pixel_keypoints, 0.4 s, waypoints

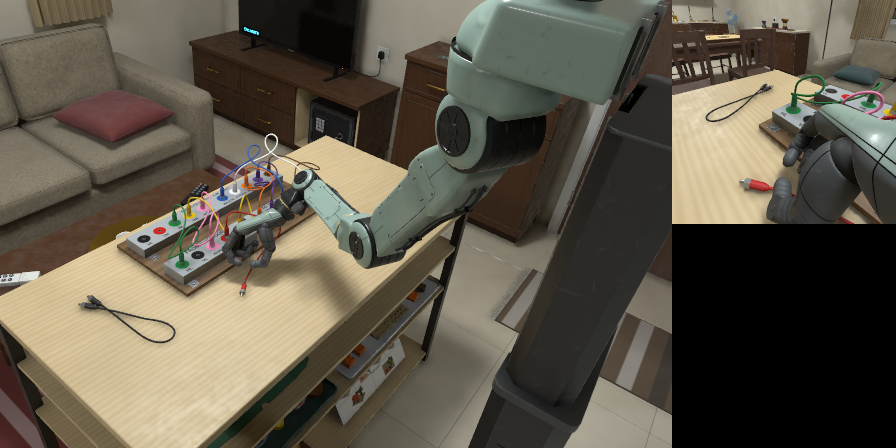R -227 111 1347, -16 99 3, -99 -16 2, 7, tips 22 38 129, 23 75 131, 8 53 90, -14 49 79. Base. Camera 931, 9 -81 -58

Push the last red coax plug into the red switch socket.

R414521491411592492403591491t500500500i500500500m500500500r500500499 B500500500
